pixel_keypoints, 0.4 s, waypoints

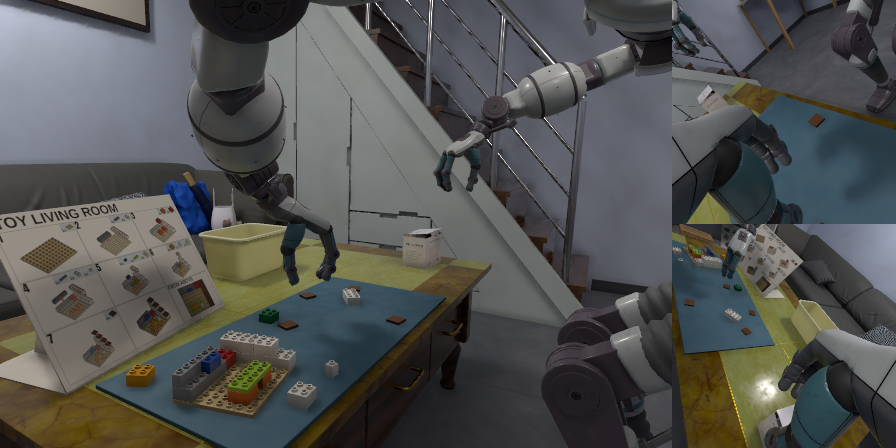R 377 -118 1339, -1 99 16, -98 2 -20, 50, tips 22 23 153, 30 93 155, 6 93 154. L -56 104 916, 0 99 16, -83 9 -55, 50, tips 21 -22 153, 33 -93 155, 9 -93 154. Camera 369, 1 -99 -16

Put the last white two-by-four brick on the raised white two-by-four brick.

R623382500632441501609441499t500500500i500500500m500500500 L509492647496566659522564629t500498500i500501500m500501500
